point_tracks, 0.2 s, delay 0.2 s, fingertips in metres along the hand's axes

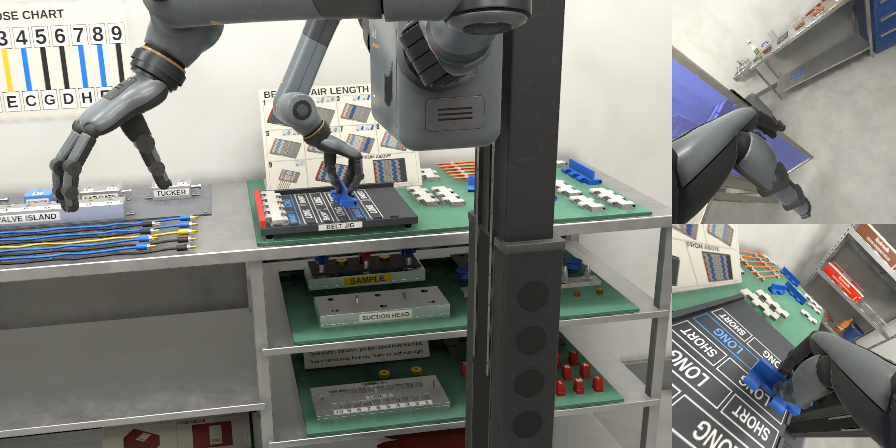R 18 -85 1862, 4 95 31, 96 -12 25, 1, tips 17 38 123, 24 55 125, 6 54 124, -13 51 121. L -264 -44 962, 3 95 31, 85 -19 49, 96, tips 17 13 122, 29 -106 123, 6 -107 125, -18 -107 121. Base. Camera 598, -3 -95 -31
0: (340.6, 135.2, 1.824)
1: (338.3, 186.6, 1.860)
2: (346.9, 185.7, 1.865)
3 thumb: (0.017, 0.038, 0.123)
4 index: (0.024, 0.055, 0.125)
5 middle: (0.006, 0.054, 0.124)
6 ring: (-0.013, 0.051, 0.121)
10: (102.1, 85.5, 0.925)
11: (160.8, 178.4, 0.990)
12: (65.0, 194.5, 0.933)
13 thumb: (0.017, 0.013, 0.122)
14 index: (0.029, -0.106, 0.123)
15 middle: (0.006, -0.107, 0.125)
16 ring: (-0.018, -0.107, 0.121)
base: (0.000, 0.000, 0.000)

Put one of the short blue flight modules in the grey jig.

0: (309.7, 141.6, 1.820)
1: (308.0, 193.2, 1.854)
2: (316.7, 192.2, 1.859)
3 thumb: (0.019, 0.056, 0.116)
4 index: (0.023, 0.043, 0.120)
5 middle: (0.006, 0.051, 0.123)
6 ring: (-0.013, 0.048, 0.120)
10: (102.2, 85.3, 0.925)
11: (160.9, 178.2, 0.991)
12: (65.1, 194.2, 0.934)
